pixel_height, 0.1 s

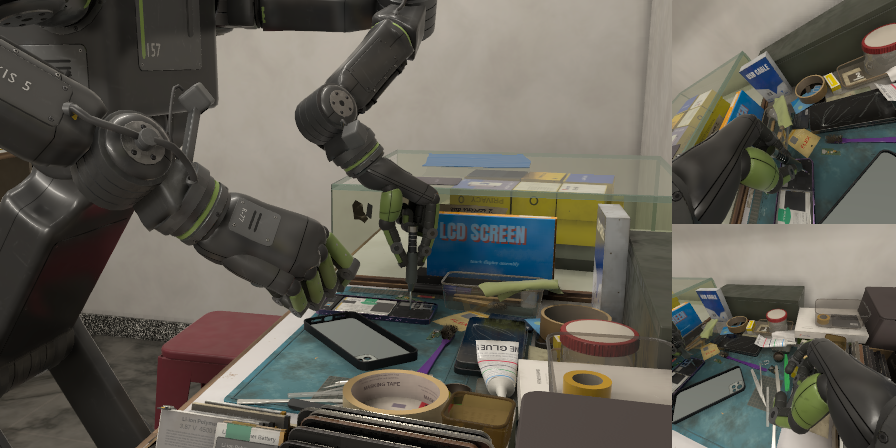R -31 214 699, 20 76 61, 95 0 -30, 16, tips 17 25 107, 17 69 108, 6 44 74, -10 40 66, -21 39 59. L 101 254 977, 4 100 -7, -99 3 -15, 2, tips 17 -34 124, 16 -56 126, 6 -45 62, -10 -44 55, -20 -38 54. Base. Camera 349, 0 21 98, 100 1 0

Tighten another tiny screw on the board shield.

R306288135500500500501t500499500i500501500m500500499l500500500 L410254096500450499498t501482494i504519492r500500500l501500500 B500500500
